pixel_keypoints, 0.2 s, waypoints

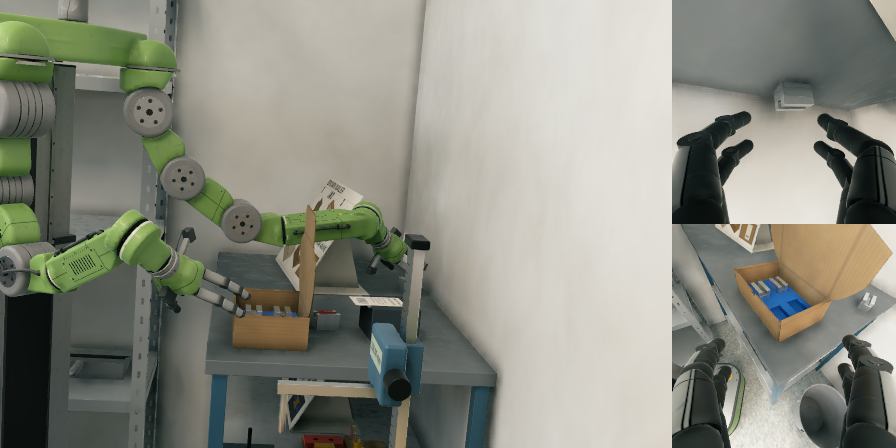R -242 148 1677, 40 49 77, 89 1 -46, 126, tips 18 -74 147, 18 74 147, -18 74 147, -18 -74 147. L 189 114 2351, 47 48 74, -69 -32 65, 74, tips 18 45 146, 18 -45 147, -18 -45 146, -18 45 147. Base. Camera 537, 8 -98 -15

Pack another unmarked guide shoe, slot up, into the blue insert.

R340572500343611500405617500 L555533504558551506587571505t500500500i500500500m500499500r500501499 B500500500
